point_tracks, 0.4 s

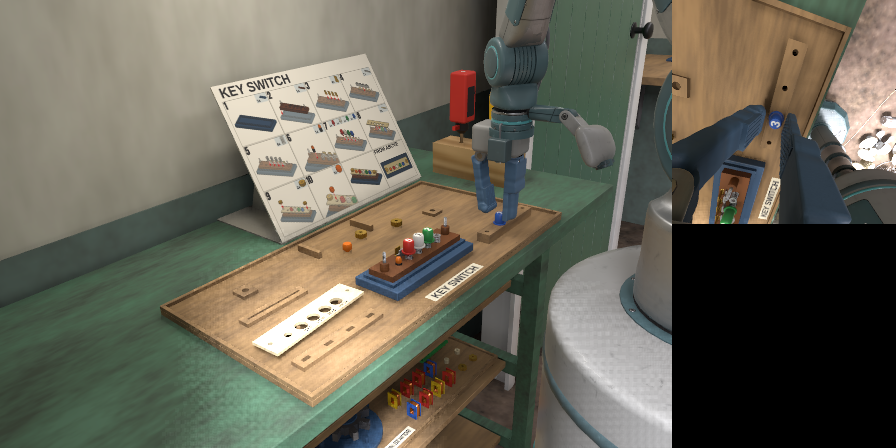R 288 -21 990, 6 91 40, 73 23 -65, 25. Camera 442, -6 -91 -40
0: (509.4, 141.4, 0.942)
1: (493.4, 207.4, 1.005)
2: (517.5, 213.2, 0.976)

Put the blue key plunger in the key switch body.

0: (508.0, 146.4, 0.947)
1: (492.2, 211.7, 1.010)
2: (516.1, 217.7, 0.981)
